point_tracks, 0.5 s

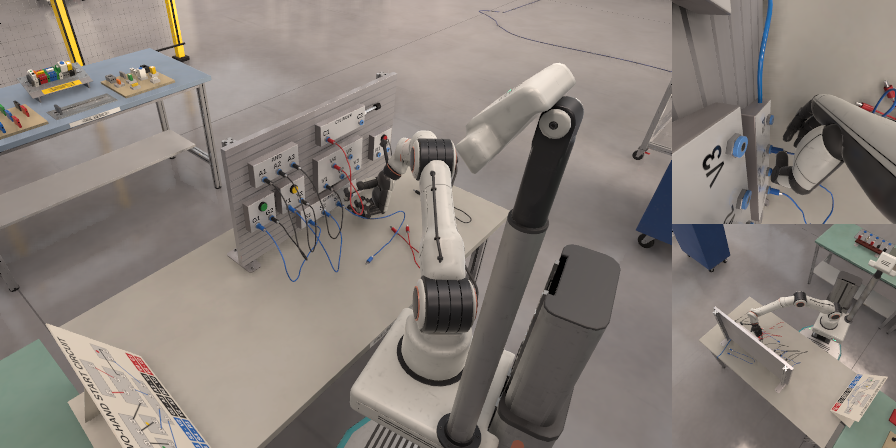R 33 -67 1699, -93 37 4, 28 64 71, 10, tips 24 44 154, 25 90 157, 9 61 105, -14 57 94, -31 55 85. Base. Camera 1093, 1 -78 -63
0: (376.1, 191.1, 1.694)
1: (343.2, 200.9, 1.688)
2: (345.5, 206.7, 1.710)
3: (0.024, 0.044, 0.154)
4: (0.025, 0.090, 0.157)
5: (0.009, 0.061, 0.105)
6: (-0.014, 0.057, 0.094)
7: (-0.031, 0.055, 0.085)
base: (0.000, 0.000, 0.000)

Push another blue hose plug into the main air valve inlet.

0: (392.7, 182.8, 1.666)
1: (361.9, 197.8, 1.647)
2: (362.9, 201.6, 1.675)
5: (0.009, 0.062, 0.105)
6: (-0.014, 0.057, 0.093)
7: (-0.030, 0.055, 0.085)
